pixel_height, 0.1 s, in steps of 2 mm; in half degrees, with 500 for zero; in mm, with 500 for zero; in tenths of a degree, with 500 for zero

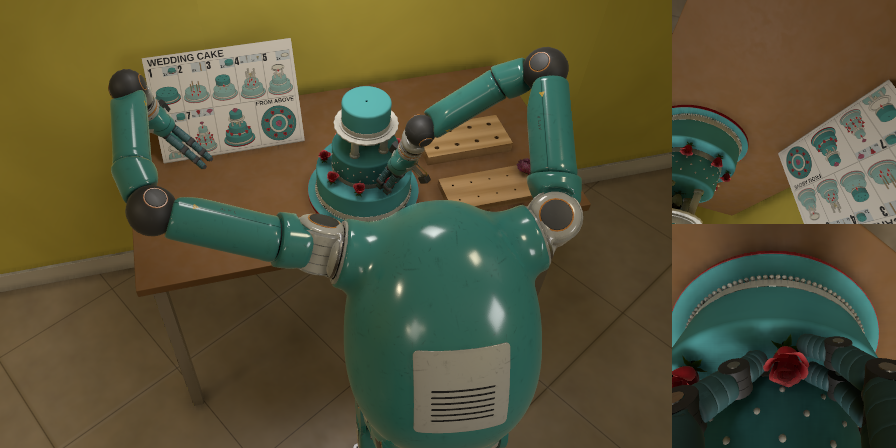R 138 1262 1225, -22 95 22, -69 0 -72, 22, tips 0 -20 145, 12 17 147, -12 20 147. L -378 1079 1171, 21 94 27, -79 0 62, 126, tips 0 102 126, 12 -101 129, -12 -102 128. Base. Camera 2104, 0 76 65, 100 0 0

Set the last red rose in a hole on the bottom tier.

R391182421500500500486t500500499i500500500m500500499 L176144513t500500499i500499500m500500500 B500500500
